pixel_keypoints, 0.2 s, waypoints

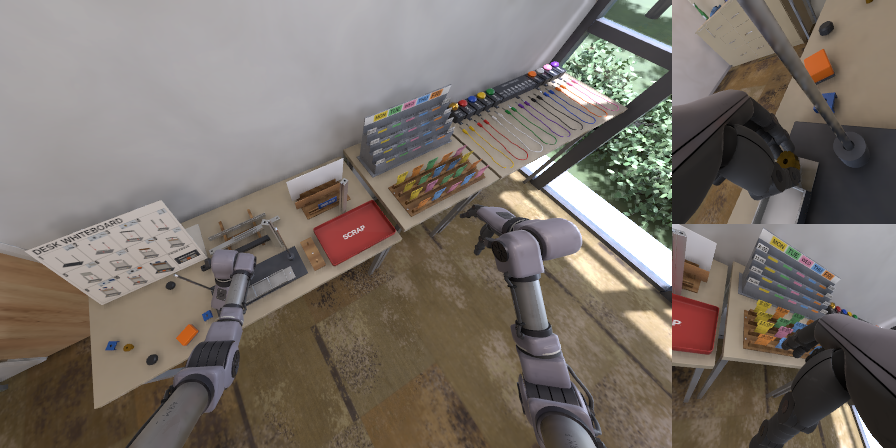R 400 25 659, 0 45 89, 0 -89 45, 96, tips 15 -12 123, 26 105 124, 5 106 125, -16 106 122, -40 102 103. L -409 298 861, -1 46 89, 28 -85 45, 17, tips 15 -30 124, 22 -62 125, 5 -63 125, -12 -43 56, -28 -40 51. Base. Head 0 63. Camera 950, 0 -45 -89

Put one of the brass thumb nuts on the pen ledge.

R660481500t500500500 L379606499396610496392618504t500499500i500500499m500500501r500500500l500500500 B500500500
